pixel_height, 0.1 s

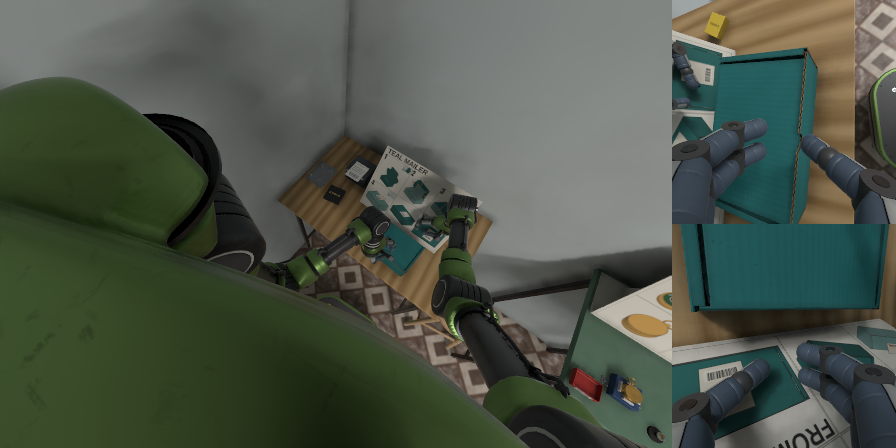R 364 877 377, -44 87 23, -70 -49 52, 23, tips 0 -21 145, 12 19 147, -12 19 147. L 193 844 265, 53 85 8, -60 44 -67, 29, tips 0 23 146, 12 -23 147, -12 -22 147. Base. Camera 974, 0 91 42, 100 0 0

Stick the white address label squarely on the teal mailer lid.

R421228097500500500499t500500500i500500500m500501500 L380239160515493490492t500496500i500504500m500504499 B500500500
